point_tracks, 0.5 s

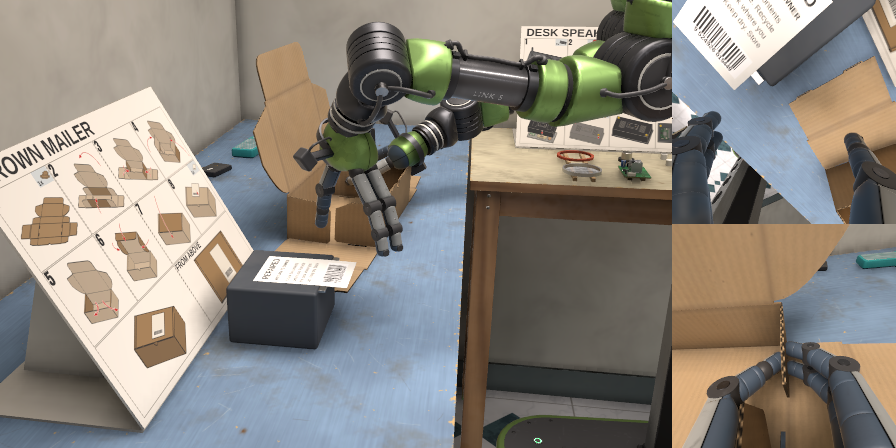R 33 -85 1395, -83 42 36, 22 -34 91, 0, tips 0 -6 144, 12 8 146, -12 8 146. L 23 8 998, 7 94 32, -60 -22 77, 126, tips 0 75 145, 12 -74 146, -12 -74 146. Base. Camera 1252, -1 -94 -35
0: (407.6, 148.5, 1.352)
1: (351.3, 179.3, 1.386)
2: (353.5, 176.3, 1.404)
3: (0.000, -0.006, 0.144)
4: (0.012, 0.008, 0.146)
5: (-0.012, 0.008, 0.146)
10: (346.4, 141.4, 0.959)
11: (320.8, 217.2, 1.054)
12: (387.7, 241.4, 0.941)
13: (0.000, 0.075, 0.145)
14: (0.012, -0.074, 0.146)
15: (-0.012, -0.074, 0.146)
base: (0.000, 0.000, 0.000)

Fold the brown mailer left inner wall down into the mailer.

0: (408.4, 151.8, 1.351)
1: (351.7, 181.5, 1.386)
2: (353.9, 178.4, 1.404)
3: (0.000, 0.019, 0.129)
4: (0.012, -0.011, 0.136)
5: (-0.012, -0.012, 0.136)
10: (334.0, 182.4, 0.947)
11: (309.1, 271.8, 1.014)
12: (393.0, 274.4, 0.915)
13: (0.000, 0.076, 0.145)
14: (0.012, -0.074, 0.147)
